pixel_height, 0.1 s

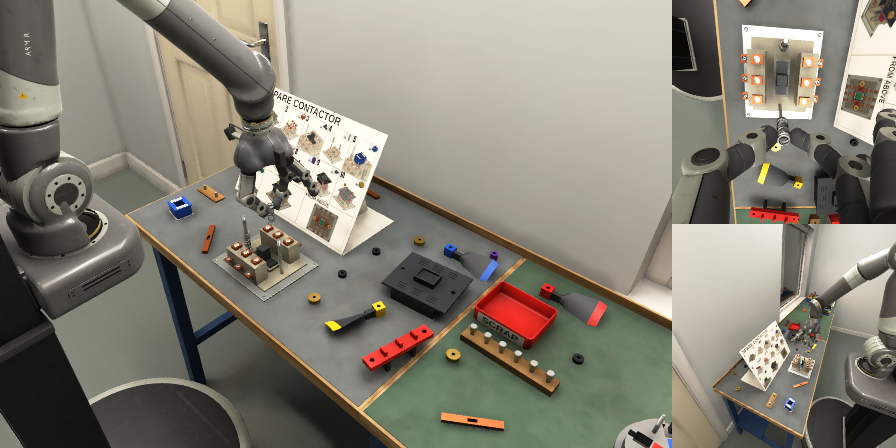R -147 638 921, 3 100 4, 70 -5 71, 11, tips 0 -19 175, 30 106 172, 0 16 178, -30 97 176. Base. Camera 831, -1 60 80, 100 1 0

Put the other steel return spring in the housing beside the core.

R275212177499500499489t500507498i500502499m500488495r500500500
